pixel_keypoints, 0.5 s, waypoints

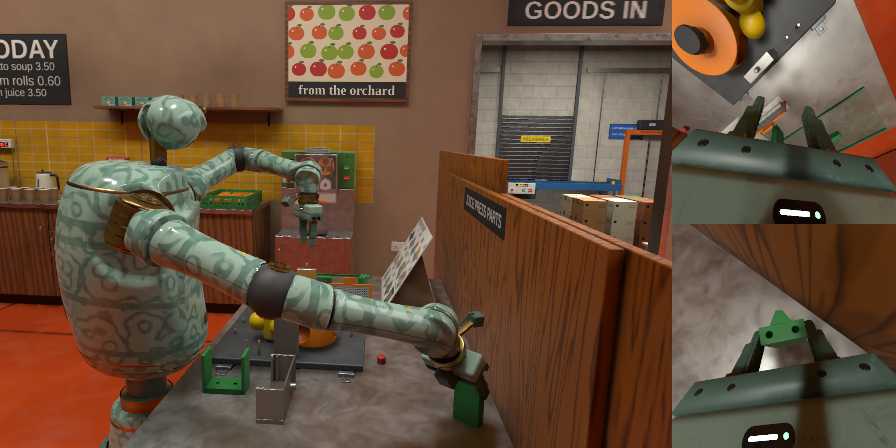R 266 325 970, 45 68 58, 71 12 -69, 56. L -90 54 1544, -2 98 17, -50 -16 85, 53. Base. Camera 1418, 2 -99 -17

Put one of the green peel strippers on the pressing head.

R594667501596705501626720513 L471468500 B500500500
